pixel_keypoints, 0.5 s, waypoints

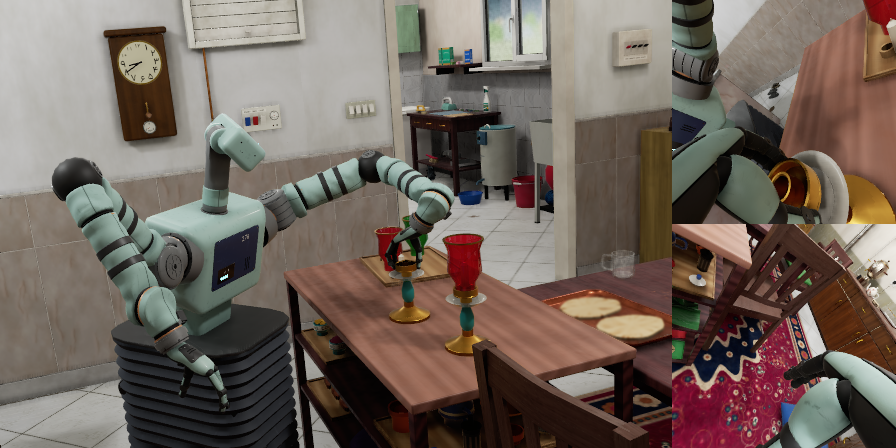R -252 332 1320, 1 96 28, 89 12 -45, 81, tips 13 -10 103, 18 89 104, 3 90 105. L 186 108 1838, 9 97 22, 89 3 -46, 47, tips 16 -9 105, 17 -68 106, 3 -70 105. Base. Camera 683, -9 -97 -23

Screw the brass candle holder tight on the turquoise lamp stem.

R362673500347750500389768500 L566494499571564494566556505t497474495i500515497m501509498 B500500500
